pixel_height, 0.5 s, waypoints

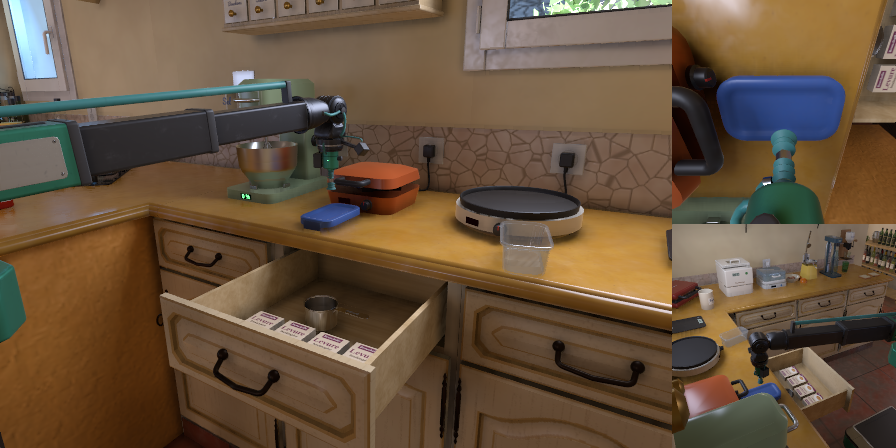R -17 250 1121, 0 100 0, -34 0 -94, 40. Camera 523, -1 29 96, 100 2 0

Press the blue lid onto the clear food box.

R330195254
